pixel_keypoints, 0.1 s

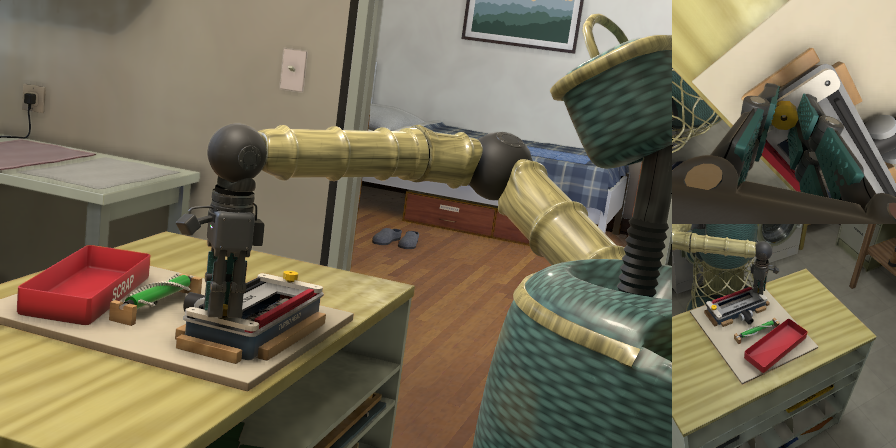R -171 119 1589, -11 97 21, -29 -24 93, 22. Camera 575, 11 -97 -22

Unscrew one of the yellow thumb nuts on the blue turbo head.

R394504501392629491383608509
